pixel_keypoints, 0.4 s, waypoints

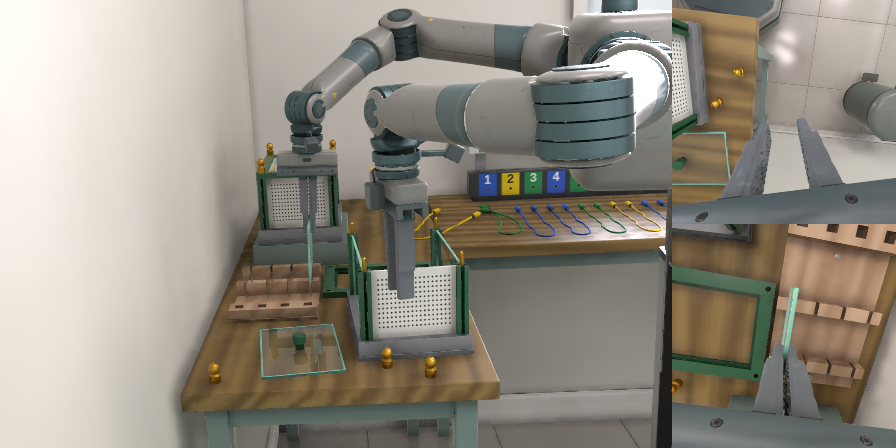R -58 5 1776, 2 97 25, -100 3 0, 3. L 96 91 1196, 5 97 26, 24 24 -94, 33. Base. Camera 586, -5 -97 -25

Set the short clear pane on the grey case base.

R494378462500461465494462460 L562473500569599500558583500 B500500500
